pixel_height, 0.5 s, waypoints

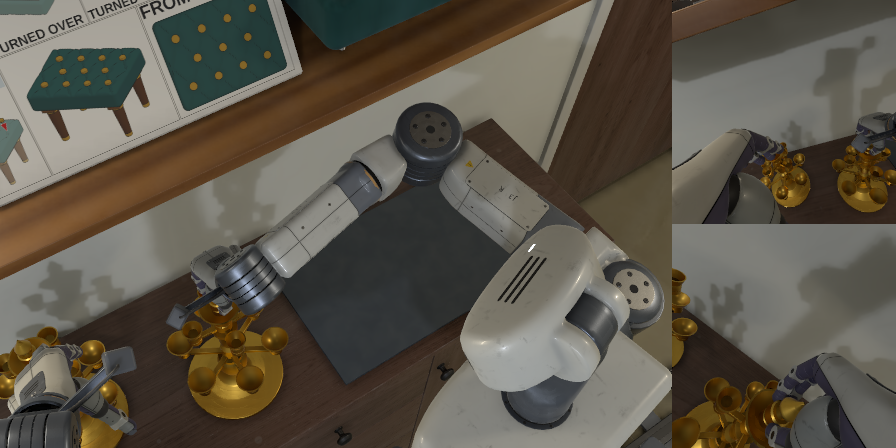R -178 1051 574, -1 100 0, -57 0 82, 21, tips 16 29 124, 24 65 125, 6 64 125, -10 43 56, -22 42 51. L -268 829 333, 25 94 24, 68 0 -73, 96, tips 15 12 123, 21 -106 124, 4 -106 125, -13 -107 122, -28 -104 102. Base. Camera 1351, 1 83 56, 100 -1 0

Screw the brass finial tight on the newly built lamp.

R216297300501516499510t500495499i500505500m500506500r500499500l500500500 L096388521500500500500 B500500500
